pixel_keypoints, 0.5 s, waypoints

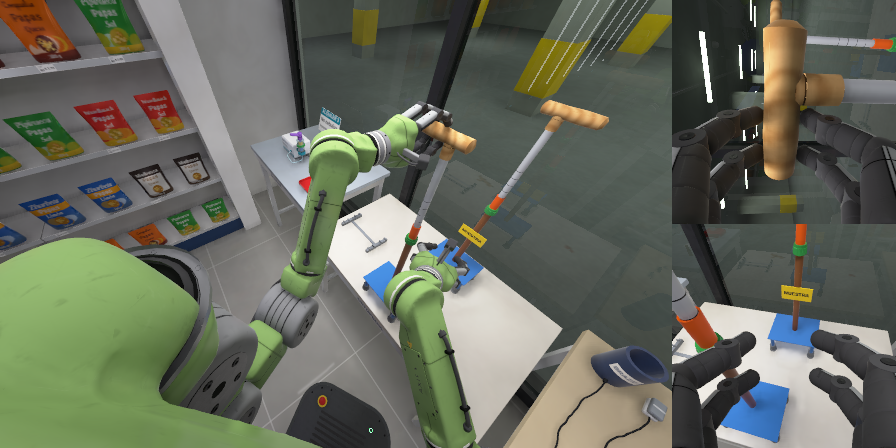R 271 90 575, 57 -14 81, 75 49 -44, 44, tips 19 -30 146, 18 30 147, -18 30 146, -18 -30 146. L 208 -194 472, 84 -35 41, -5 70 71, 28, tips 18 20 145, 18 -24 147, -18 -24 147, -18 18 146. Base. Camera 1672, 0 -66 -75

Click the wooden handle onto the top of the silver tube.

R593573499591539502618562496t500500500i500500500m500500500r500500500 L552380491589388513601334471t500516501i500488500m500488500r500518500 B500500500
